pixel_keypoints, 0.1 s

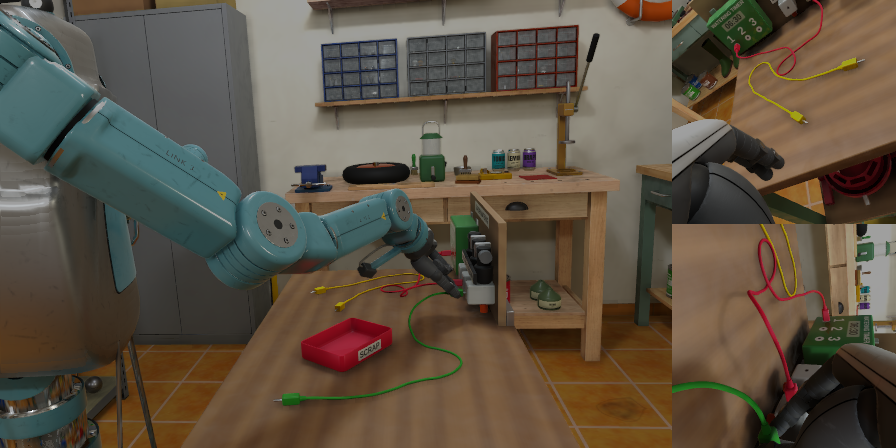R 210 116 962, 67 74 7, 13 -20 97, 3, tips 16 35 124, 16 60 126, 6 45 63. L -202 73 1132, -4 99 16, -95 1 -31, 96, tips 15 12 123, 21 -106 124, 4 -106 125. Base. Camera 371, -6 -98 -20

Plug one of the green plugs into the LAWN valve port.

R569521500614599498613591503t500499500i500502500m500500500 B500500500
